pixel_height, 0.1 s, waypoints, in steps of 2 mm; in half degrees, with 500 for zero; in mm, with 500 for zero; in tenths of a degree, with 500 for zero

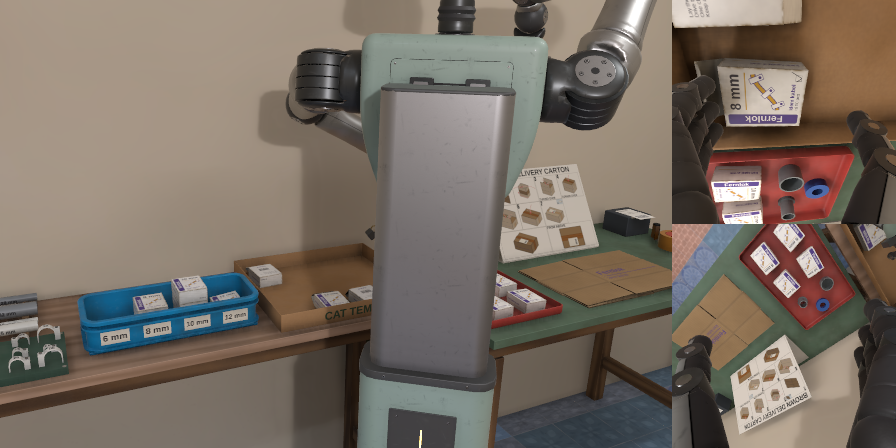R 468 195 1571, 0 100 0, -98 0 21, 126, tips 0 -75 145, 23 74 147, 0 74 147, -23 74 147. L 168 615 1564, -4 99 11, -40 -12 91, 114, tips 0 67 145, 23 -65 147, 0 -65 147, -23 -65 147. Base. Camera 1488, 1 30 95, 100 -2 0

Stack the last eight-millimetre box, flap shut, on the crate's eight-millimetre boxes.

R519113646m500500500r500500500 L392273429500500500501t500501500i500500500m500500500r500500500 B500500500
